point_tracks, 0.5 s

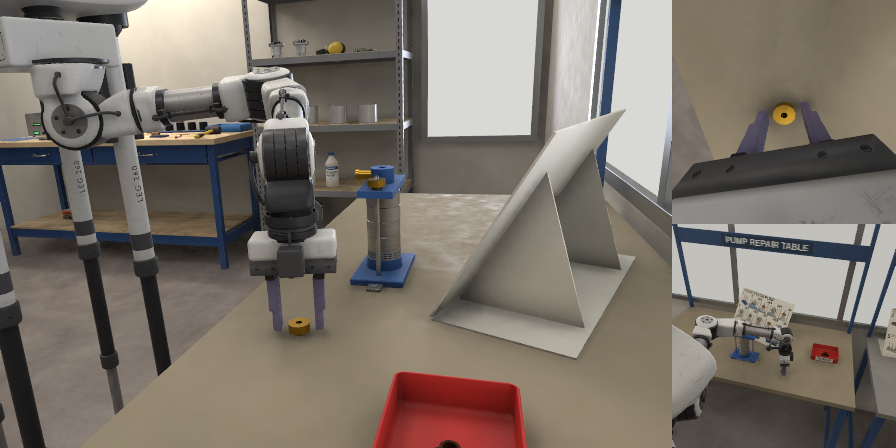R -51 129 677, 5 96 26, 100 -4 -3, 46. Base. Camera 322, -5 -96 -26
0: (291.6, 233.7, 0.645)
1: (273.7, 318.8, 0.678)
2: (321.8, 317.2, 0.676)
base: (0.000, 0.000, 0.000)

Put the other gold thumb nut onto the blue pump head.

0: (291.7, 237.3, 0.647)
1: (283.7, 321.9, 0.679)
2: (312.0, 320.9, 0.677)
